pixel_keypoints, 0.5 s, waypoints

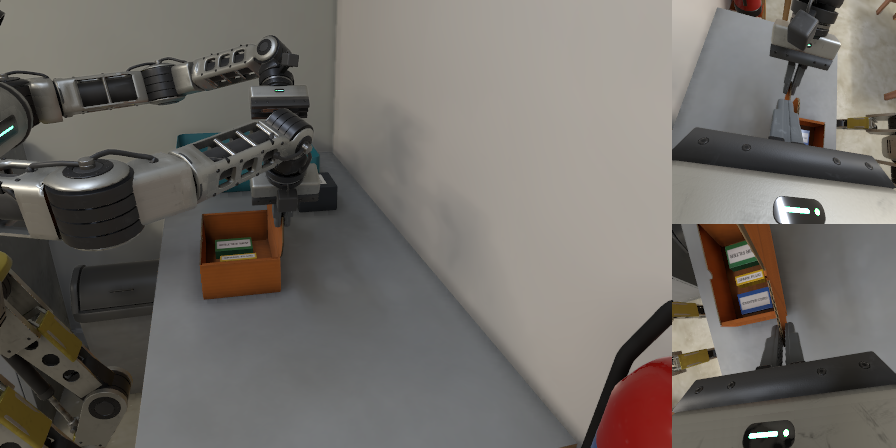R -99 -9 878, -13 59 79, 97 -8 22, 6. L -98 -148 910, 14 93 -32, -97 8 -21, 0. Base. Camera 562, 3 -90 -43

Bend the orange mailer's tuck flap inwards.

R448425500440492501451490499 L433303495434384497444384497 B500500500
